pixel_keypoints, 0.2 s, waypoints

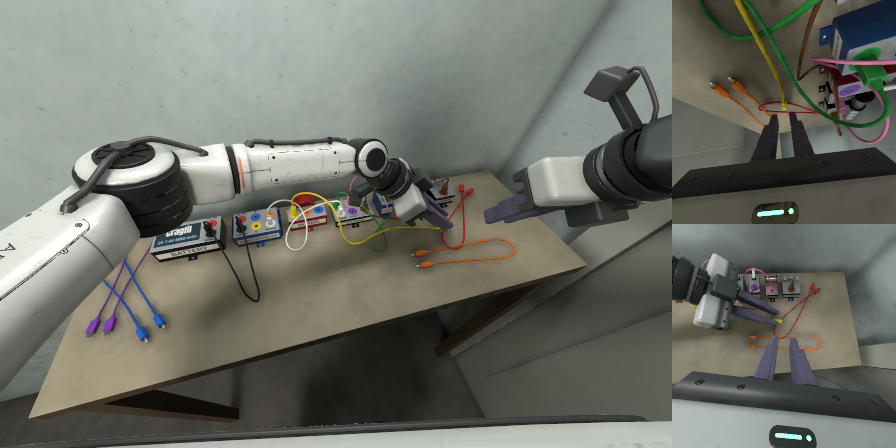R 276 -15 408, -2 21 98, 100 -3 2, 21. L 238 -9 544, 74 38 55, -8 -76 64, 21. Base. Head -2 50. Camera 1338, 0 -65 -76

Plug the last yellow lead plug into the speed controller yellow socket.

R731450500651486500675485500 L574456502601482502608503503 B500500500
